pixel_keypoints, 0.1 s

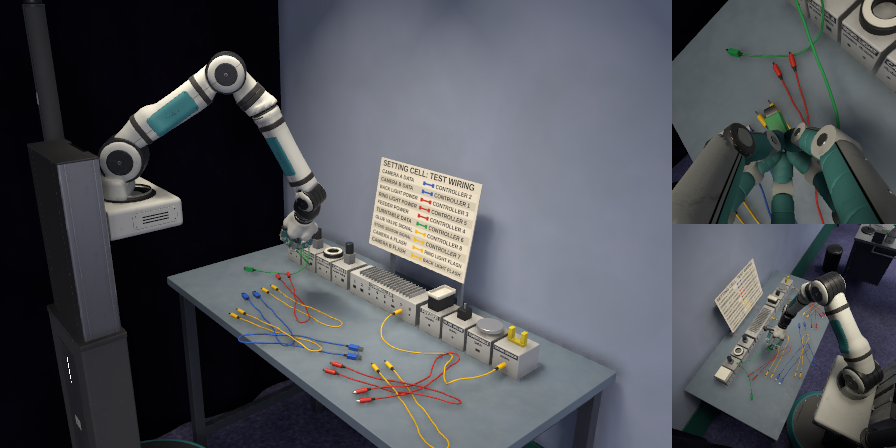R -130 62 1975, -24 56 80, 42 80 -43, 5, tips 0 -10 146, 10 -3 146, 6 8 146, -8 8 146, -9 -3 145. Base. Camera 1748, 0 -94 -34

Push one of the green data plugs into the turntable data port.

R474507484470533487472540489t500507496i487504492m492490492r509490492l511504494 B500500500
